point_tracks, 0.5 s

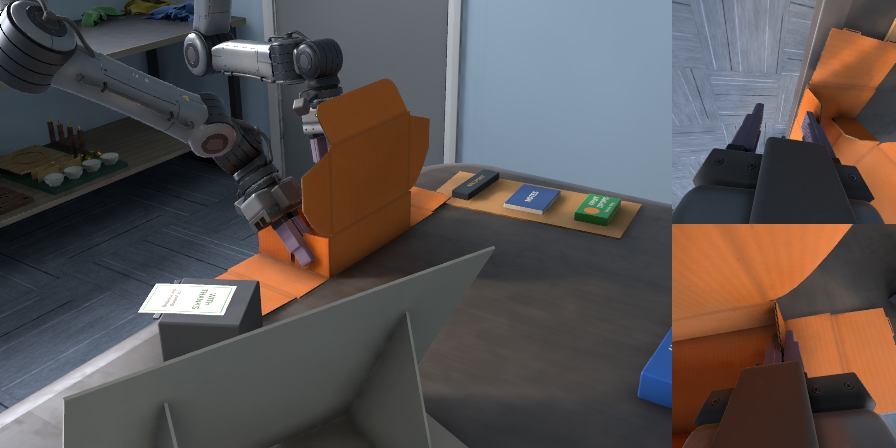R -43 49 1315, 56 83 -7, -62 35 -70, 7. L 2 -104 1580, 16 97 21, 75 2 -66, 56. Base. Camera 631, -3 -91 -42
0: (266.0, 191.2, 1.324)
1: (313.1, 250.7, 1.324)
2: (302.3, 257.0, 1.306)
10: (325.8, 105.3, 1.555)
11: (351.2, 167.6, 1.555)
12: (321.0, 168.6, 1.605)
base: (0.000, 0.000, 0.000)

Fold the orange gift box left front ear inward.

0: (266.4, 197.0, 1.328)
1: (312.1, 256.9, 1.326)
2: (304.1, 261.7, 1.312)
10: (353.8, 109.9, 1.505)
11: (370.8, 177.1, 1.523)
12: (338.3, 170.4, 1.568)
